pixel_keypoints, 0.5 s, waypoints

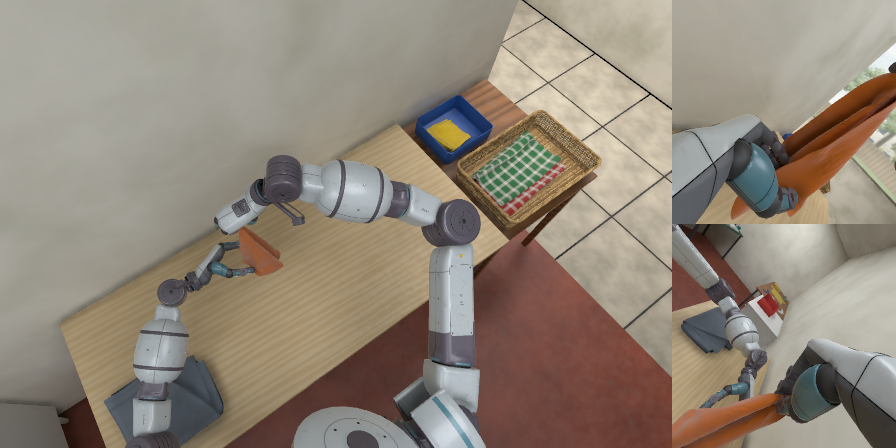R -268 3 1117, -27 17 95, -86 41 -32, 0, tips 20 49 154, 31 62 155, 6 59 153. L -274 116 1337, 99 8 12, -2 90 -42, 41, tips 21 -28 153, 30 -89 155, 6 -89 155. Base. Camera 1500, -4 -43 -90

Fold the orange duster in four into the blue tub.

R401488500404497501395503499t506539482i497474487m501490494 L376549501413564502415542499t500500500m500501500 B500501500
